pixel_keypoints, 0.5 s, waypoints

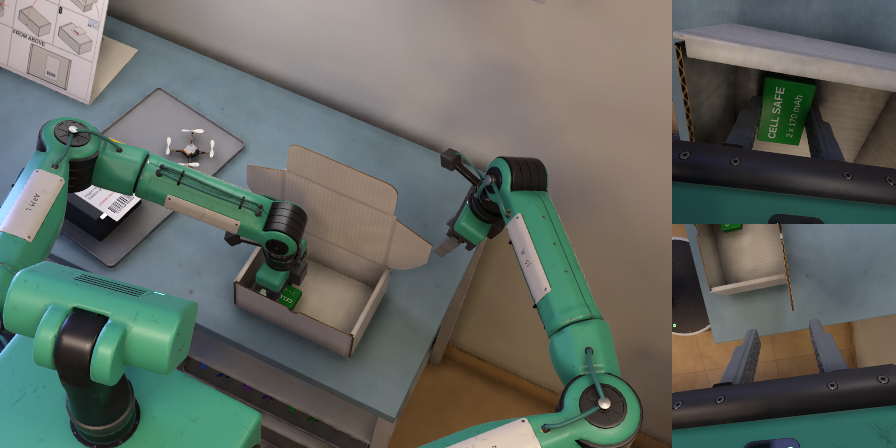R 186 20 1557, -38 40 83, 44 -72 54, 50. L -104 128 1754, -7 58 81, 44 -71 55, 44. Base. Camera 2356, 8 -57 -82

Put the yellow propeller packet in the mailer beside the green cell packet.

R647471499 L444549502453578505433626500 B500499500
